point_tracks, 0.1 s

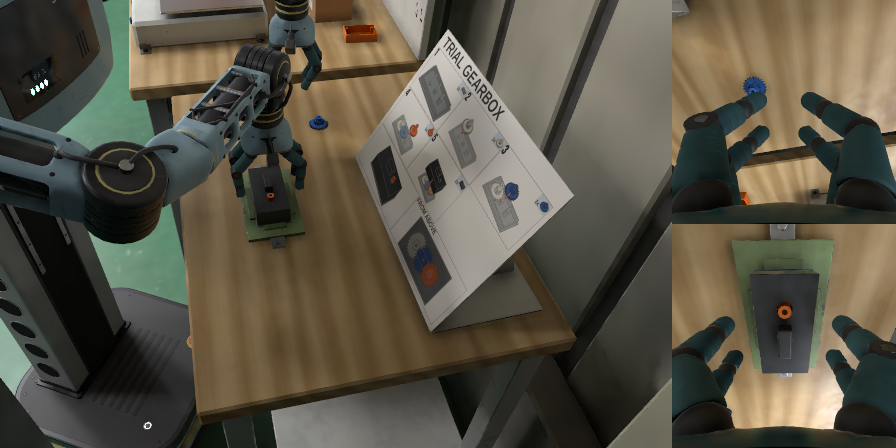R -118 -78 1032, -4 68 74, -97 14 -18, 86, tips 19 -52 131, 19 51 131, -19 51 131, -19 -50 131. L -83 -286 1148, -4 68 73, -100 -2 -3, 30, tips 19 23 131, 19 -23 131, -19 -22 131, -19 23 131. Base. Camera 1589, 4 -68 -73
0: (264.4, 123.8, 0.944)
1: (297.3, 174.9, 1.042)
2: (237.2, 182.3, 1.023)
3: (0.019, -0.052, 0.131)
4: (0.019, 0.051, 0.131)
5: (-0.019, 0.051, 0.131)
6: (-0.019, -0.050, 0.131)
10: (291.2, 19.2, 1.060)
11: (279.6, 76.1, 1.148)
12: (305.0, 76.9, 1.149)
13: (0.019, 0.023, 0.131)
14: (0.019, -0.023, 0.131)
15: (-0.019, -0.022, 0.131)
16: (-0.019, 0.023, 0.131)
base: (0.000, 0.000, 0.000)

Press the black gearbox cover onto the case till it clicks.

0: (264.0, 102.4, 0.897)
1: (299.4, 158.4, 0.994)
2: (235.0, 166.0, 0.974)
3: (0.019, -0.053, 0.132)
4: (0.019, 0.053, 0.131)
5: (-0.019, 0.053, 0.131)
6: (-0.019, -0.052, 0.131)
10: (291.3, 19.3, 1.061)
11: (279.8, 76.3, 1.148)
12: (305.2, 77.0, 1.149)
16: (-0.019, 0.022, 0.131)
